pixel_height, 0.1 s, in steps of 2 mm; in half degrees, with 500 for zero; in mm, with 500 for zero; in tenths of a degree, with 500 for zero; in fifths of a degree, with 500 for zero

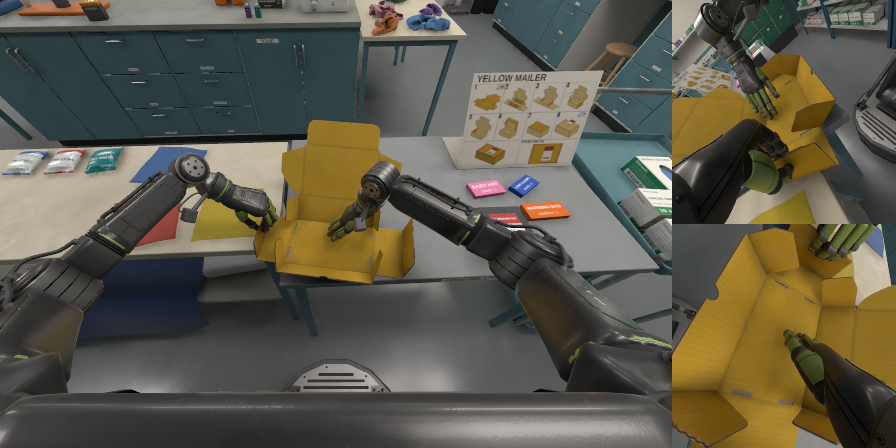R 75 595 378, 38 91 -15, -83 41 38, 30, tips 55 104 74, 27 144 96, 5 153 102, -17 142 102, -40 121 88. L -202 561 393, 2 100 0, -100 2 -2, 2, tips 15 -39 122, 21 -55 123, 4 -58 124, -13 -59 122, -28 -63 110. Base. Head 0 54. Camera 1430, 0 81 59, 100 0 0

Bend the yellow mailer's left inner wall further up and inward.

R363242412494498492485t499500500i500500500m508483515r499503496l500500499 L265224441500500518498t500495498i500500500m500500500r500502500l500501500 B500500500
